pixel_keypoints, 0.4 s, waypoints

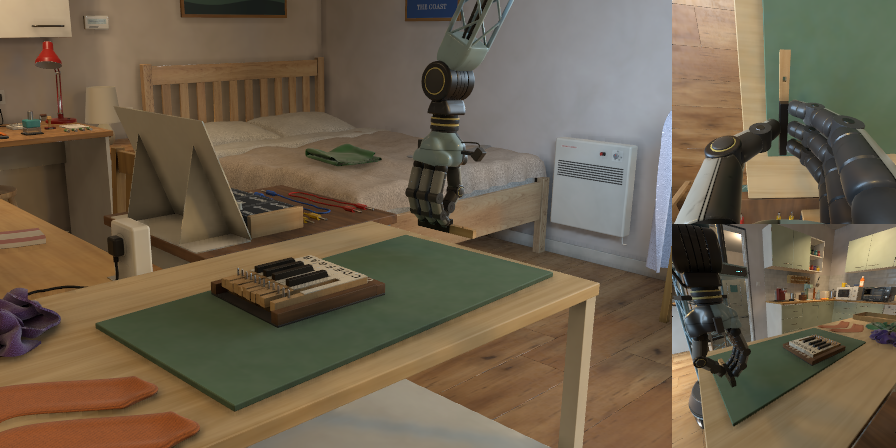R 218 -23 1597, -4 98 22, -74 12 -67, 7, tips 0 -16 176, 30 13 178, 0 14 178, -30 15 178. Camera 473, 0 -97 -26

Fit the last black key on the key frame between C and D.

R585392454585478453577479458t500509497i500494498m500495498r500495498
